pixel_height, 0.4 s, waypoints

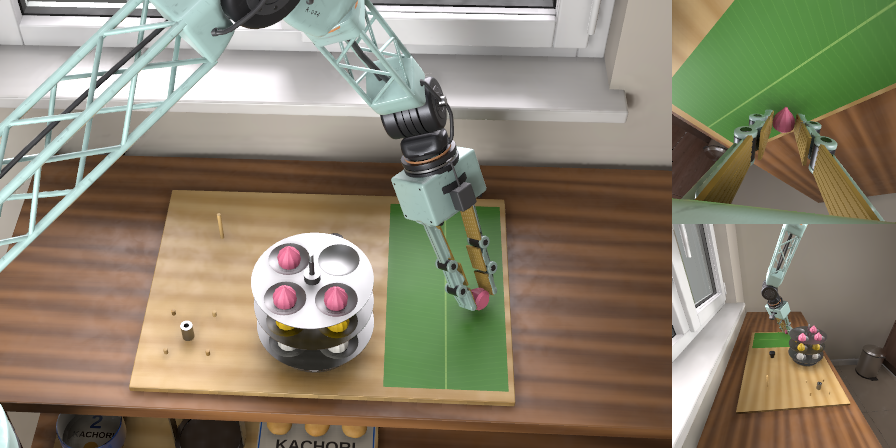R 197 1450 1146, 31 88 -35, 74 0 67, 37. Base. Camera 1509, -2 75 67, 100 2 0

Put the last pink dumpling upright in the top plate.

R477287064526500523499 B500500500
